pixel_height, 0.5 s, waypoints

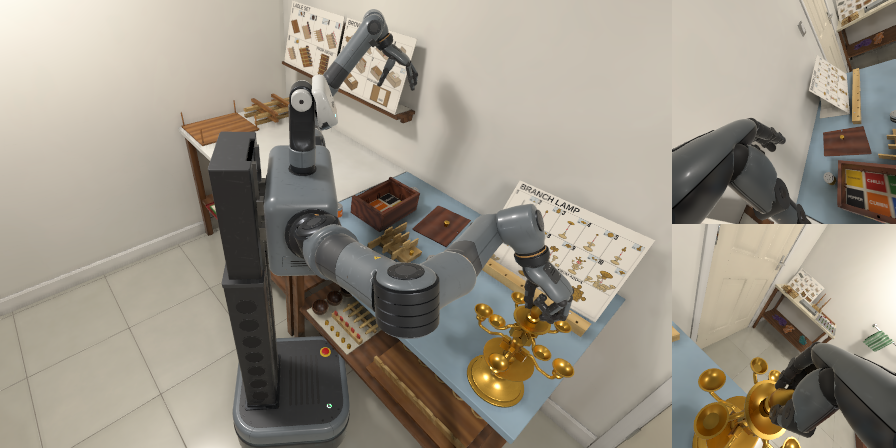R 483 656 531, 1 100 1, 74 0 -67, 19, tips 17 28 123, 25 63 125, 6 62 124, -14 42 56. L 242 471 1384, 1 100 0, -99 1 11, 96, tips 17 13 122, 29 -106 123, 6 -107 125, -18 -107 121. Base. Camera 966, 3 63 77, 100 -5 0

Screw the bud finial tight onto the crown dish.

R538308312499593500485t501508498i500496498m500497498r500500500 L395083496500500500500t500500500 B500500500
